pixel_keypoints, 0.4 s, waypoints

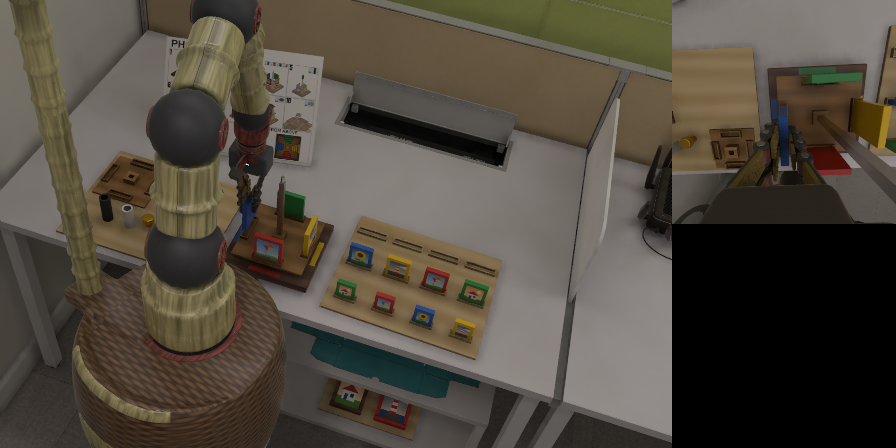R -205 -49 1833, -10 68 73, 95 29 -14, 11. Base. Camera 1454, 9 -68 -73

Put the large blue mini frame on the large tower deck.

R415423510410475509418479510
